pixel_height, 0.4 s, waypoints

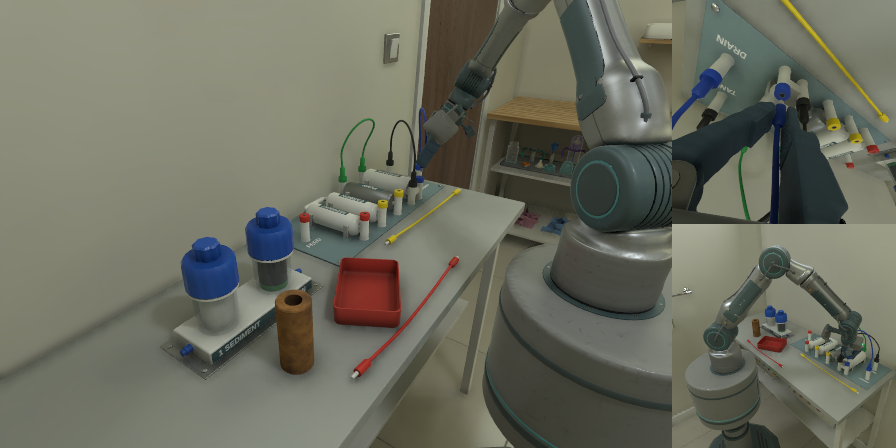R 243 387 1127, -44 90 5, -24 -7 -97, 12. Base. Camera 508, 0 46 89, 100 0 0

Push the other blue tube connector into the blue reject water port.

R421162115500500500488 B500500500
